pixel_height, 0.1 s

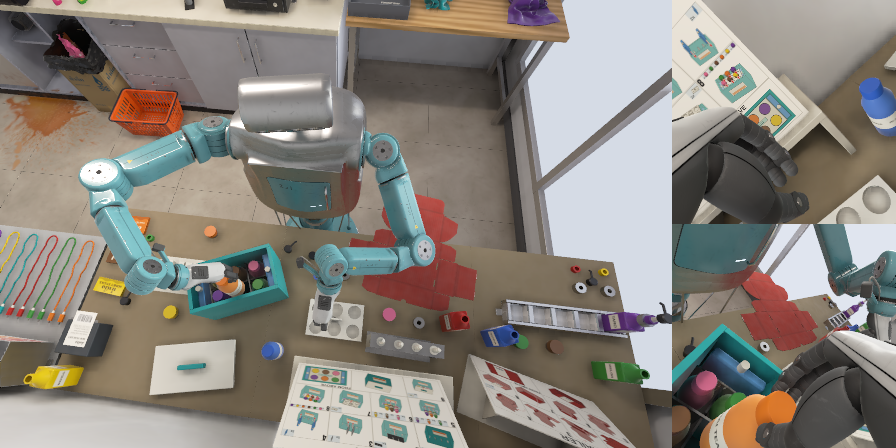R -340 888 195, 0 100 0, 98 0 20, 29, tips 15 24 124, 21 67 125, 4 69 125. L -47 943 104, 0 100 0, 13 0 99, 18, tips 15 -31 124, 21 -63 125, 4 -63 125. Base. Camera 1205, -1 93 38, 100 1 0

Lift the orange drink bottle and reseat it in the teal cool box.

R225281283499500500485t502526492i499483494m501491497 L322312262500500500501t500500500i500500500m500500500 B500500500
